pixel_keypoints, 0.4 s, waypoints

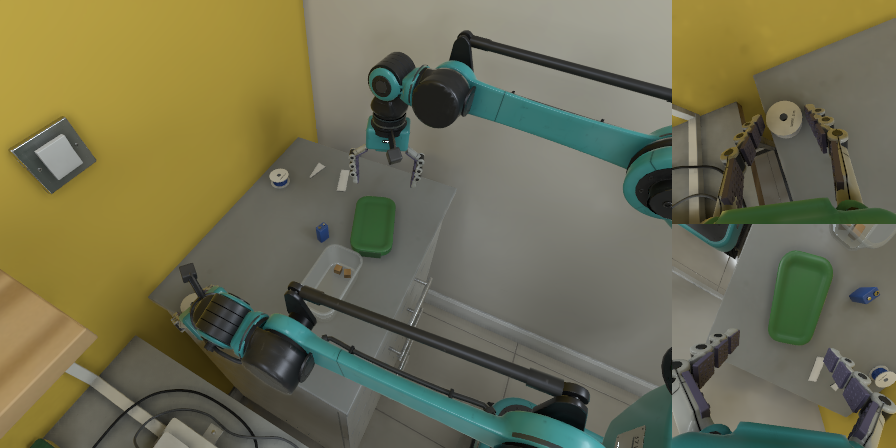R 110 -95 849, 5 63 77, -99 -10 14, 116. L -290 167 768, -50 10 86, 65 -61 45, 62. Camera 720, -5 -63 -78

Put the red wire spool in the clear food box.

R550373500 L372623491371600485347631498
